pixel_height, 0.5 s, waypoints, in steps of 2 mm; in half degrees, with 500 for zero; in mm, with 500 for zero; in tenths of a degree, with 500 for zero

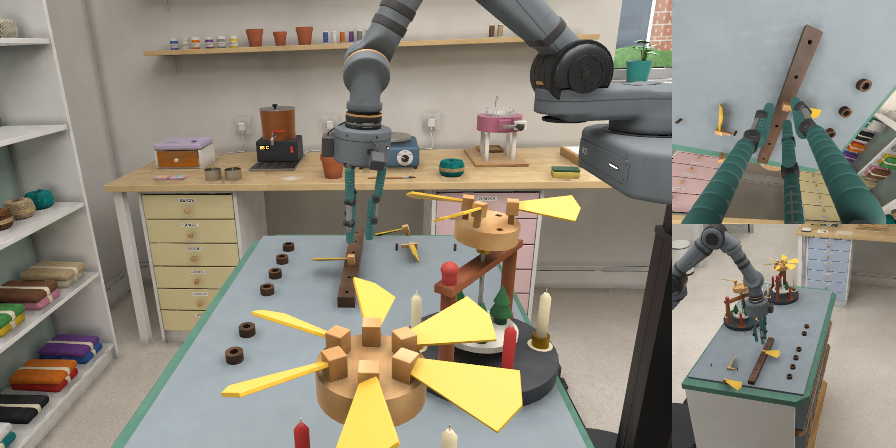R 28 331 895, -7 100 3, -55 -2 -83, 31. Base. Camera 1256, -1 33 94, 100 4 0

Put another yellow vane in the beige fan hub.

R351241449499504503500 B500500500
